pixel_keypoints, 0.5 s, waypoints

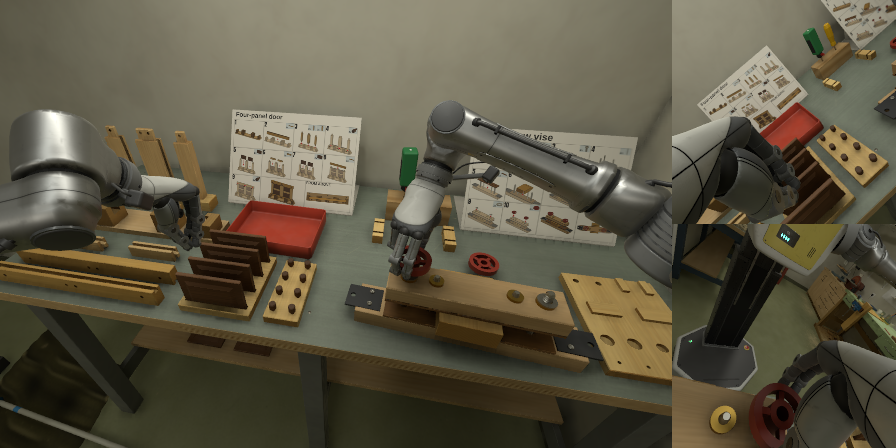R 148 66 626, -1 79 61, -61 48 -63, 68, tips 12 8 134, 26 93 136, 7 93 136, -11 44 71. L -251 28 557, 0 79 61, -32 58 -75, 0, tips 18 -45 134, 26 -55 135, 6 -53 135, -11 -45 65. Base. Head -1 37. Camera 1414, 0 -79 -61

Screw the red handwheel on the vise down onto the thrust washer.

R587474500594549461558552541t500512500i499495500m500495499r500500497 L331431498t500497499i499502499m500500500r500500500 B500500500 E499500
